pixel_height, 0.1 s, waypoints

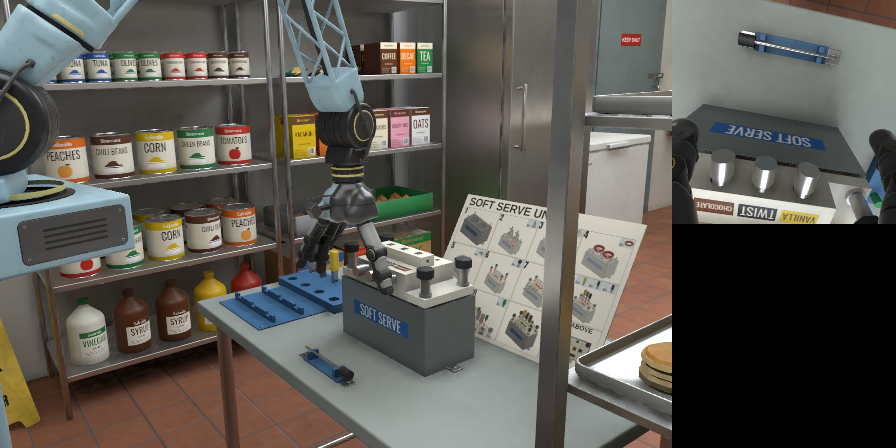R 17 353 1070, 0 100 0, -67 1 74, 152, tips 0 -89 177, 30 114 166, 0 89 179, -30 121 160. Base. Camera 527, -1 23 97, 100 3 0

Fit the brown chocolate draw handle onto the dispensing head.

R350271174500500501500t500496499i500510492m500501500r500504496 B501500500
